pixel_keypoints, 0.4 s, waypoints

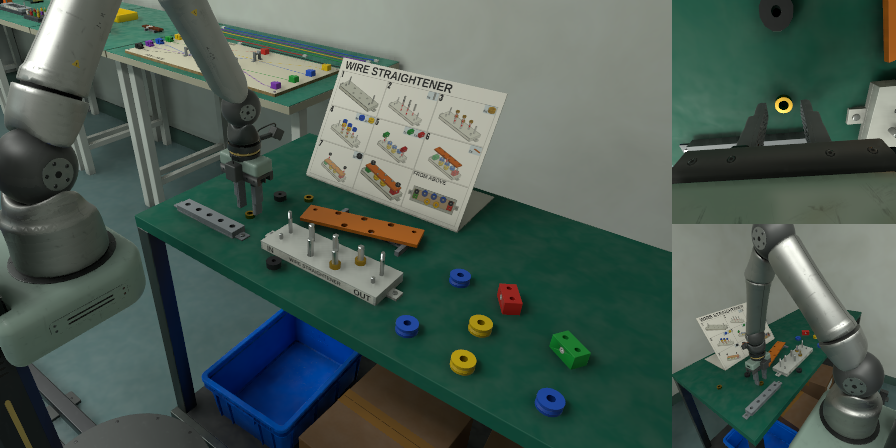R -189 -41 1169, -1 84 54, 78 34 -52, 38. Base. Camera 627, 1 -84 -54

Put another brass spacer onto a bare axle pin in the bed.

R410406508405473507424486508 B500501500
